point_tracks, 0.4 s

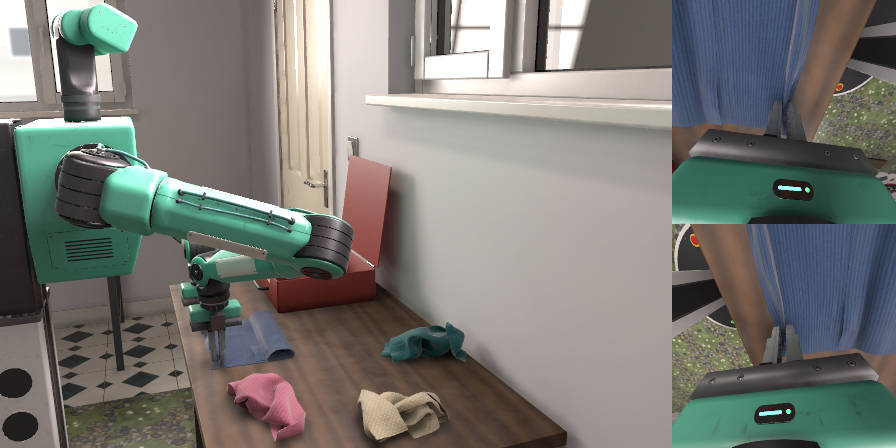R -271 299 1373, 1 97 23, 94 -9 32, 8. L -328 265 1523, 1 97 23, -94 9 -32, 8. Base. Camera 618, -2 -97 -23
0: (213.6, 304.3, 1.346)
1: (210.7, 354.7, 1.369)
2: (222.8, 352.7, 1.378)
10: (203.0, 282.3, 1.496)
11: (200.3, 327.9, 1.519)
12: (211.4, 326.4, 1.528)
base: (0.000, 0.000, 0.000)

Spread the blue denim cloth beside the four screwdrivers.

0: (214.8, 303.5, 1.345)
1: (211.8, 353.9, 1.368)
2: (224.0, 352.0, 1.377)
10: (203.6, 281.3, 1.496)
11: (201.0, 326.9, 1.519)
12: (212.1, 325.4, 1.528)
